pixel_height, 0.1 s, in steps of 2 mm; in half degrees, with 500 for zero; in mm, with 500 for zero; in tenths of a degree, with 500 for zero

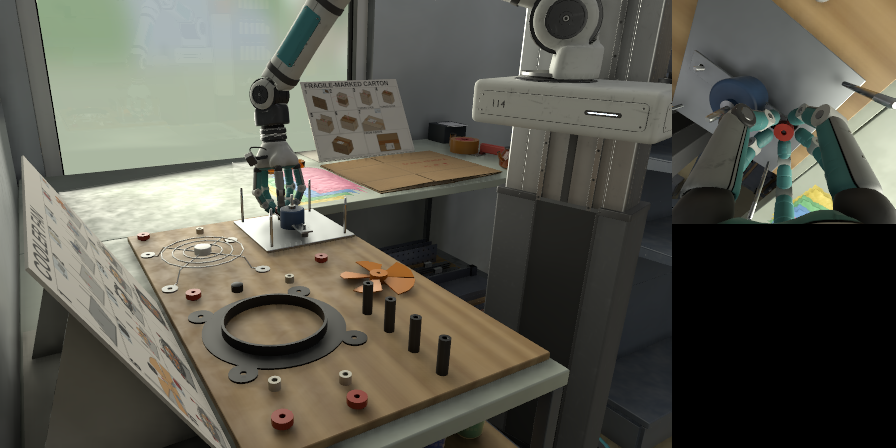R -123 372 1171, 9 98 -16, -17 17 97, 28, tips 0 -22 147, 21 -7 146, 13 18 147, -13 18 147, -21 -7 146. Base. Camera 1243, 0 33 94, 100 -1 0

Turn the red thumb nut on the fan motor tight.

R280206436500500500481t500506500i495502500m497497500r501498500l504502500 B500500500
